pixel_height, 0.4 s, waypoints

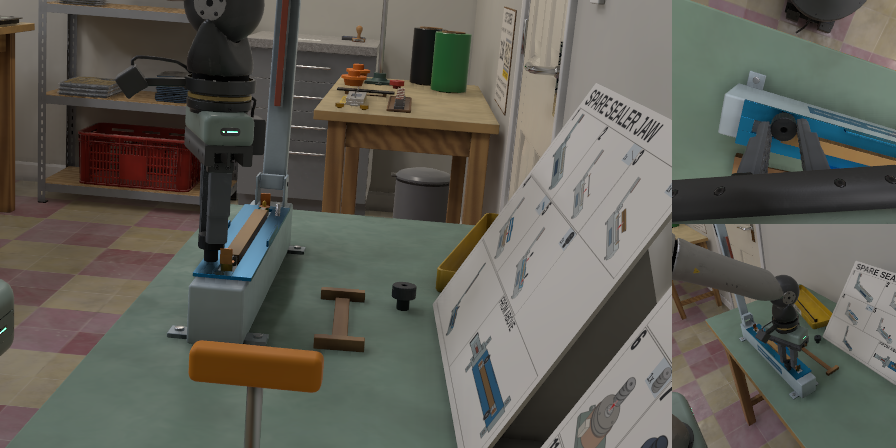R -106 259 1031, 0 100 0, -30 0 95, 26. Base. Camera 360, 2 23 97, 100 -7 0

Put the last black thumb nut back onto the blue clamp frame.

R212226101499499500515 B500500500
